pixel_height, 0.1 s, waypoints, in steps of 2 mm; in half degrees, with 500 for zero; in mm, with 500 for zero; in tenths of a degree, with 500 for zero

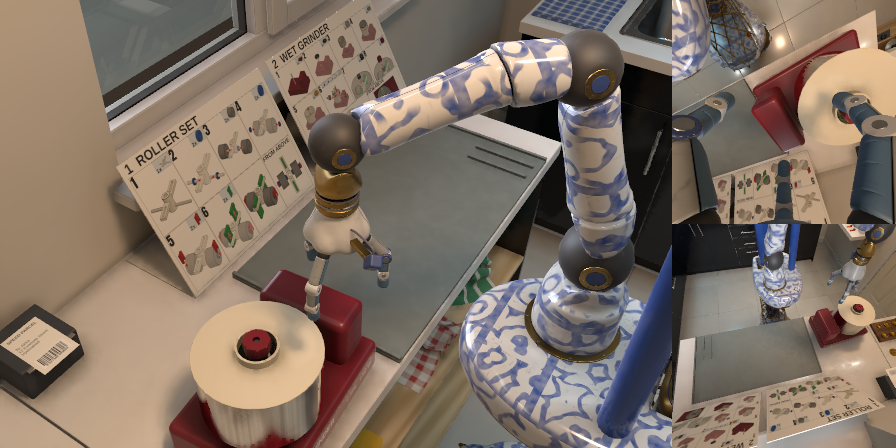R 7 803 754, 0 100 0, -100 0 -4, 119, tips 0 -68 146, 59 34 147, -58 34 147. Base. Camera 1961, 1 67 74, 100 -1 0

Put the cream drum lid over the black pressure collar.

done
